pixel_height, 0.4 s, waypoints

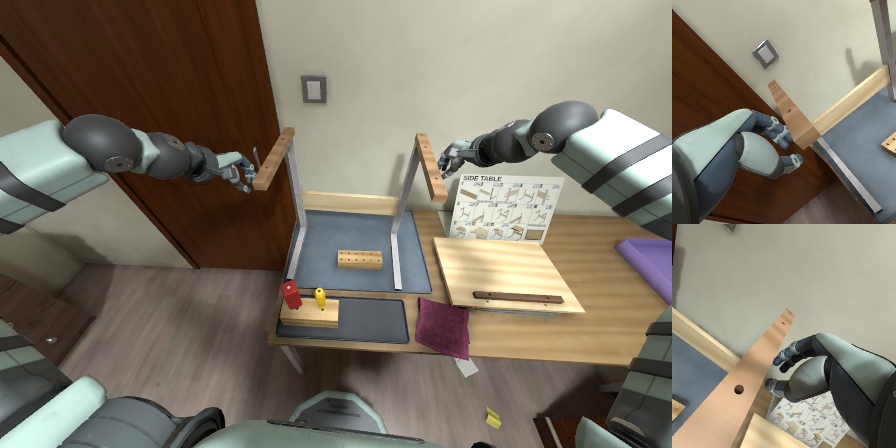R 280 342 494, -18 96 20, 14 -17 98, 18, tips 13 24 104, 20 55 106, 5 55 105, -8 34 55. L -211 339 435, 23 96 16, -8 18 -98, 18, tips 13 -24 104, 20 -54 105, 6 -55 105, -8 -34 55. Base. Head 6 48. Camera 821, 0 74 67, 100 0 0

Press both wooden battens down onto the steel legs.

R441170479500500500499t500500500i500500500m501499499r500500501 L249183482500500500500t500500500i500500500m500500499r500500500 B500500500
